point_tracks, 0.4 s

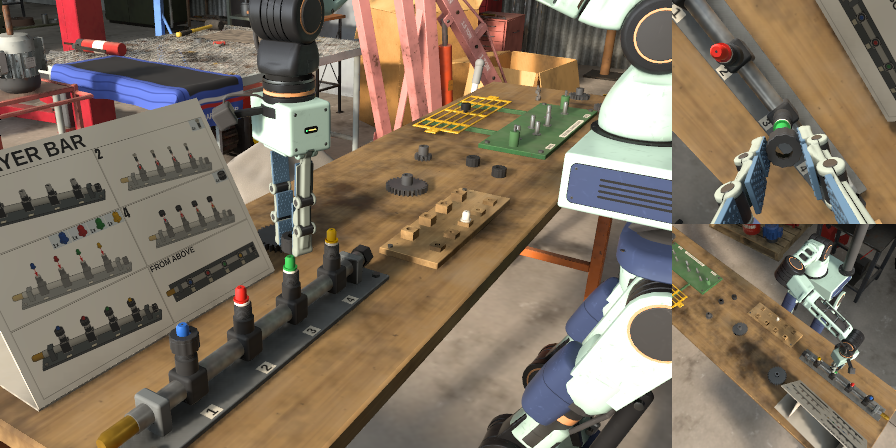R -56 12 899, 0 91 41, -57 -34 75, 30. Base. Camera 528, 1 -91 -41
0: (289.8, 144.9, 0.850)
1: (302.5, 239.0, 0.880)
2: (282.5, 225.8, 0.918)
base: (0.000, 0.000, 0.000)

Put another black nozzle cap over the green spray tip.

0: (285.6, 163.4, 0.856)
1: (292.2, 251.9, 0.897)
2: (284.1, 246.4, 0.912)
